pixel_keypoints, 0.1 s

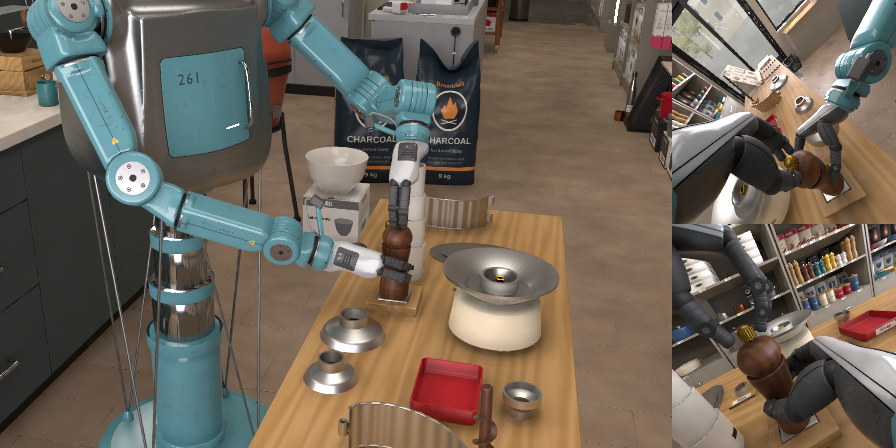R 111 77 1472, 67 16 72, 67 29 -69, 38, tips 15 20 124, 21 73 125, 4 74 125. L 118 -14 1438, 0 92 39, 13 -39 91, 25, tips 15 -27 125, 24 -67 125, 7 -67 125. Base. Camera 1490, 2 -92 -38

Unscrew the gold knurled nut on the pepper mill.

R516547500549554497565565503t502520496i499487497m500493498 L566394500569481499556494500t500500500i500500500m500500500
